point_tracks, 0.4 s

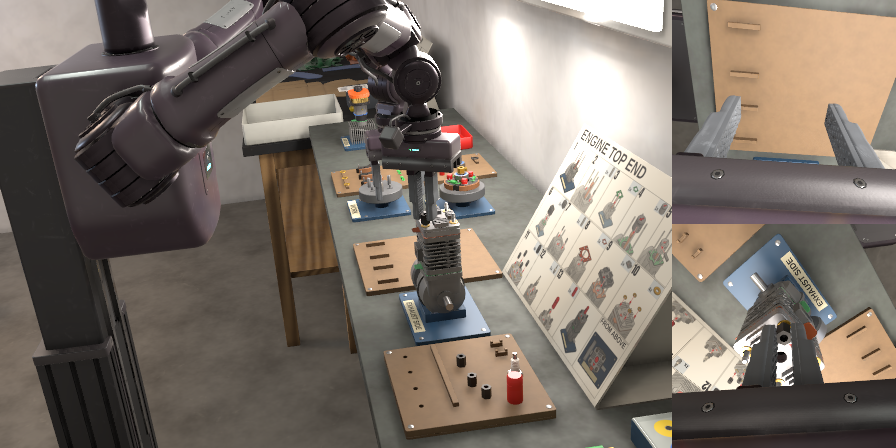R 138 -20 1178, 11 92 38, -88 -9 46, 11. L 122 -63 1456, 11 92 37, 99 -13 4, 69. Base. Camera 630, -11 -92 -38
0: (419.0, 135.3, 1.133)
1: (433.4, 210.9, 1.171)
2: (414.6, 209.3, 1.185)
10: (394.0, 129.2, 1.411)
11: (421.9, 186.9, 1.458)
12: (375.8, 193.0, 1.454)
base: (0.000, 0.000, 0.000)

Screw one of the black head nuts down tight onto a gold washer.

0: (418.9, 135.0, 1.133)
1: (432.8, 213.8, 1.159)
2: (415.1, 206.0, 1.197)
10: (393.9, 129.5, 1.411)
11: (421.8, 187.1, 1.458)
12: (375.7, 193.2, 1.454)
